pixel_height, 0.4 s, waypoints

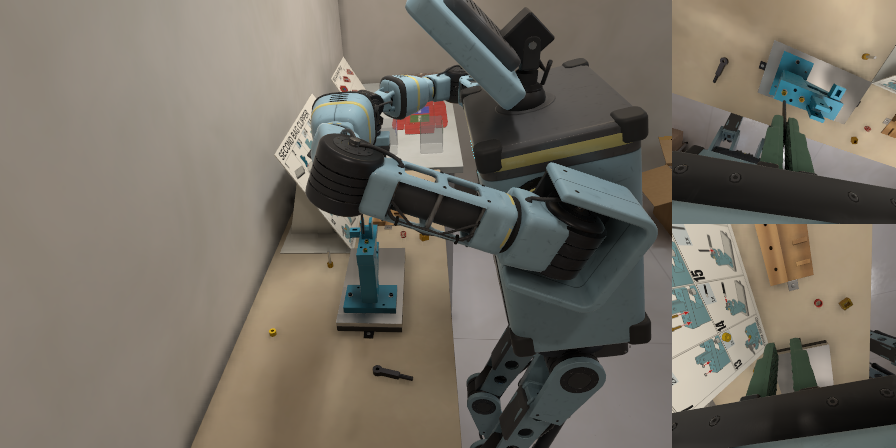R 40 630 1317, 0 100 0, 99 0 -15, 16. L -2 521 947, 2 100 0, 0 0 100, 5. Base. Camera 851, -6 52 86, 99 11 0

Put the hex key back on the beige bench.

R372172221 L360202329500500500496 B495511500
